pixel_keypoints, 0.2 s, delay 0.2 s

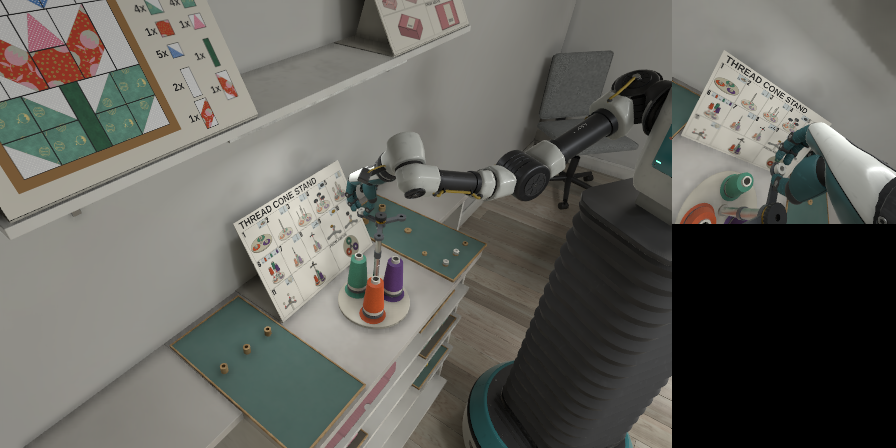R 64 -39 1108, -1 79 61, -67 -46 59, 20, tips 15 30 124, 24 65 125, 7 65 125, -10 40 66, -22 39 60. Base. Camera 941, 1 -80 -61

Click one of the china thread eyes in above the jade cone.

R527413501528480503520472498t500504500i500493500m500496500r500500500l500500500 B500500500
